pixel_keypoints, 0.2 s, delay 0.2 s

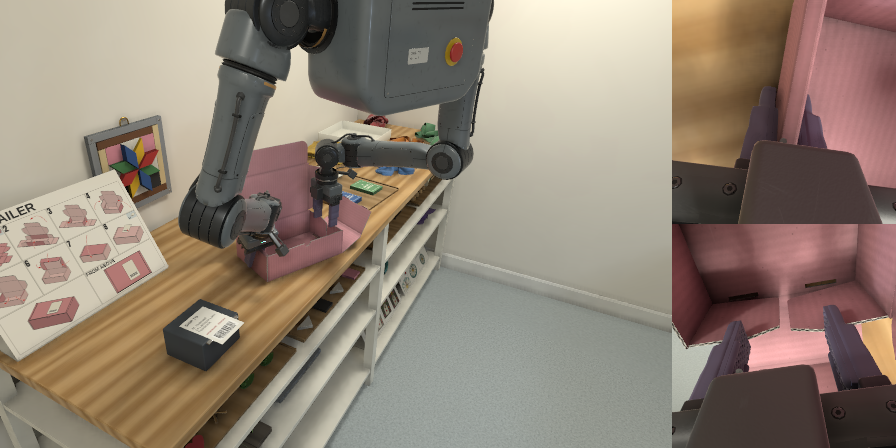R -33 -19 1426, -4 87 48, -65 -39 65, 62. L -235 101 1306, -28 66 69, 77 -28 58, 14. Base. Camera 1586, 3 -88 -47

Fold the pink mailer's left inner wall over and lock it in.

R489438501498500498479484503 L422519506419558504412563507 B500500500
